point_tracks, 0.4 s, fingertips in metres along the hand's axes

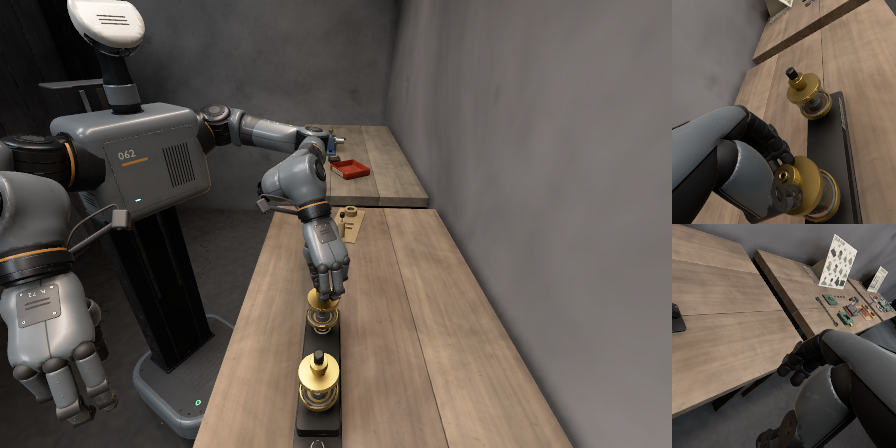R -293 188 376, -3 85 52, 53 46 -72, 62, tips 17 7 124, 27 86 125, 6 86 125, -13 40 67. L -27 126 600, -1 85 52, -48 -46 74, 19, tips 18 -29 123, 25 -65 124, 6 -65 124, -13 -41 62. Base. Camera 564, 2 -85 -52
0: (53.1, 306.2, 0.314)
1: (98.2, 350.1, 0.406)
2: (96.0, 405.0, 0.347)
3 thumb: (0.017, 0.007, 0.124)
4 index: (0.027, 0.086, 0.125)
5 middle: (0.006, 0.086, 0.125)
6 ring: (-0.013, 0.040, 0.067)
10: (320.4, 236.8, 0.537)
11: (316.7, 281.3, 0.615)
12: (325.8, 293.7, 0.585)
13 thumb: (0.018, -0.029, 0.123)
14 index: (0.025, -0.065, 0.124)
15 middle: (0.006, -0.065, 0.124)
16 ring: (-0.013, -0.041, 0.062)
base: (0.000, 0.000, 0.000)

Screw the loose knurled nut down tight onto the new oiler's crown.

0: (53.0, 306.9, 0.313)
1: (98.2, 350.7, 0.405)
2: (96.0, 405.8, 0.346)
6 ring: (-0.013, 0.040, 0.066)
10: (321.6, 236.9, 0.537)
11: (324.0, 283.4, 0.610)
12: (319.9, 291.8, 0.590)
13 thumb: (0.018, -0.041, 0.120)
14 index: (0.025, -0.060, 0.123)
15 middle: (0.006, -0.058, 0.121)
16 ring: (-0.013, -0.041, 0.058)
